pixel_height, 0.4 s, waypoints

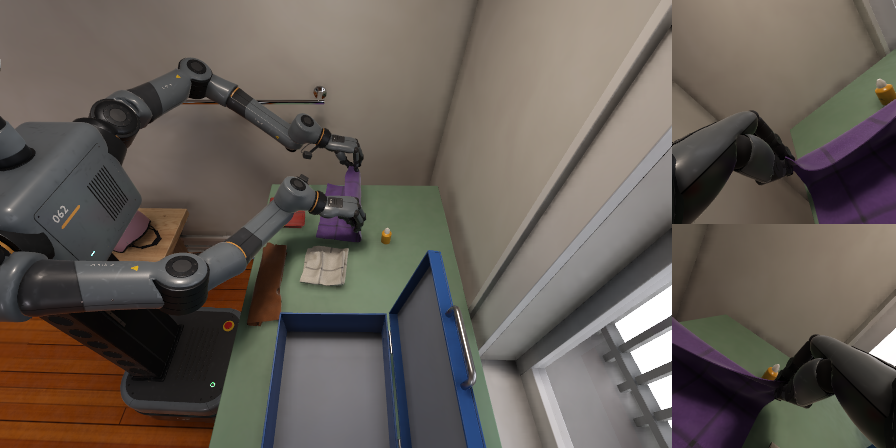R 42 728 637, 35 93 7, 93 -35 -3, 0, tips 15 39 125, 24 50 125, 6 51 126, -13 48 121. L 52 720 874, 37 93 -1, -93 37 4, 0, tips 15 -39 124, 24 -49 124, 6 -46 124, -13 -48 121. Base. Camera 825, -2 76 65, 100 2 0

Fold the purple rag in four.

R349220092499503499500t504520493i499489496m500493497r499501500 L351167097499503499500t504481493i499511496m500503498r500499500 B500500500
